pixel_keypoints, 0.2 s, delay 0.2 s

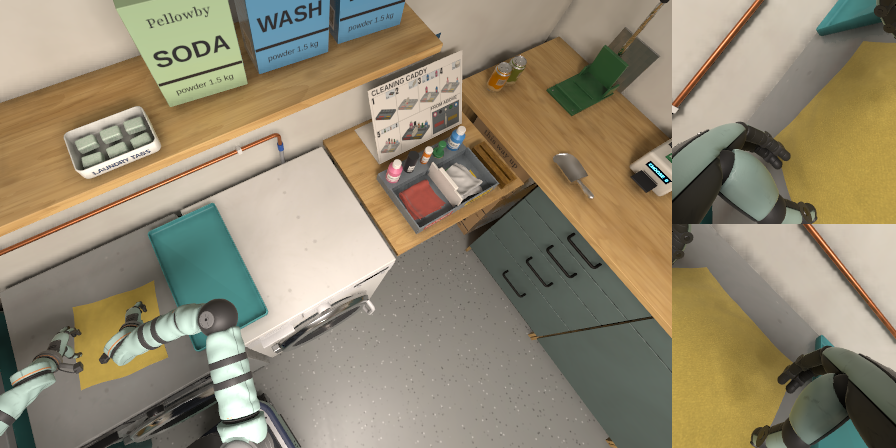R -599 301 1123, -5 37 93, -36 -87 33, 50, tips 13 8 104, 18 70 105, 3 71 105. L -779 362 1090, -5 37 93, 36 87 -33, 49, tips 13 -8 104, 18 -70 106, 4 -70 105. Base. Camera 1234, 4 -39 -92

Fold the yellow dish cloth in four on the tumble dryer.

R294634531314656530311629526t500500500i500500500m500500500 L223671532250693528247656530t500500500i500500500m500500500 B500500500
